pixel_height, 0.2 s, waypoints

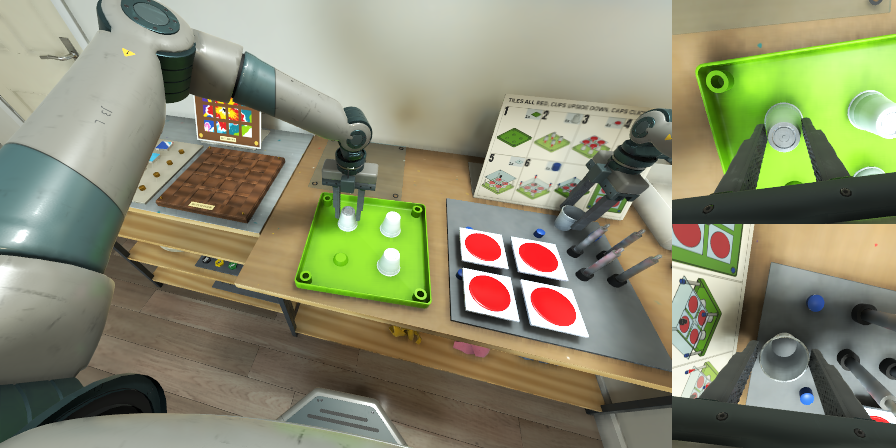R 652 533 479, -1 100 0, -18 0 -98, 68. L 33 541 491, 0 100 0, 99 0 -17, 47. Base. Camera 587, 0 77 64, 100 0 0

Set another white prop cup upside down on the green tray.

R571214054500500500499 L347213046500500500506 B500500500
